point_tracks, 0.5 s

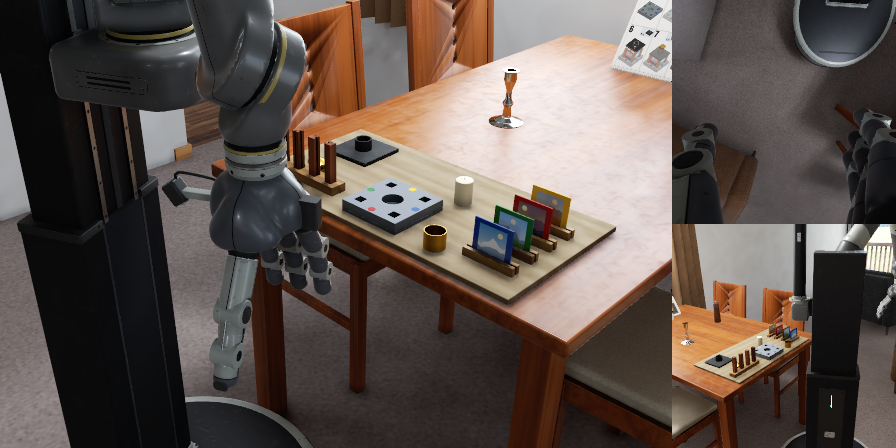R -76 99 841, 1 87 49, 35 -46 82, 152, tips 0 -92 176, 30 90 178, 0 90 178, -30 90 178. Base. Camera 765, -1 -87 -49
0: (258.5, 216.8, 0.782)
1: (227.1, 363.4, 0.771)
2: (296.2, 273.8, 0.911)
3: (0.000, -0.092, 0.176)
4: (0.030, 0.090, 0.178)
5: (0.000, 0.090, 0.178)
6: (-0.030, 0.090, 0.178)
base: (0.000, 0.000, 0.000)

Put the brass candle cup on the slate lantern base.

0: (259.0, 216.4, 0.783)
1: (227.5, 363.0, 0.771)
2: (296.5, 273.6, 0.911)
base: (0.000, 0.000, 0.298)
